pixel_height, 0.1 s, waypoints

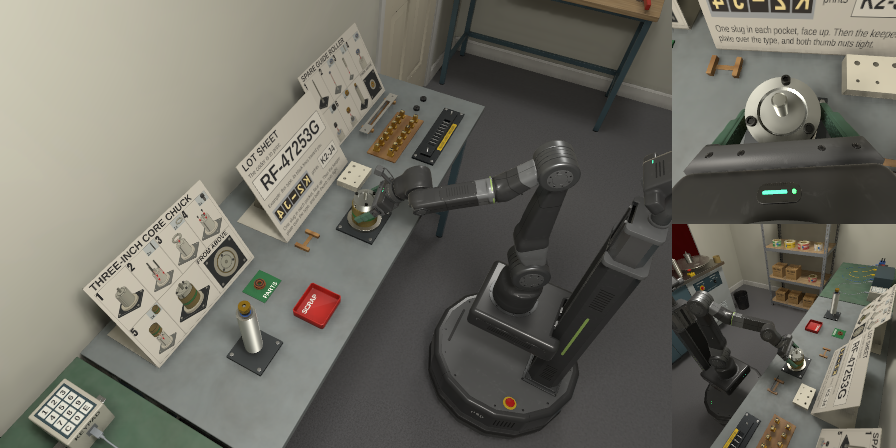R 91 1220 1102, -66 72 21, 30 0 95, 100. Base. Camera 1293, 0 76 65, 100 0 0

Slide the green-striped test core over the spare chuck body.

R374199115500501500500 B500500500
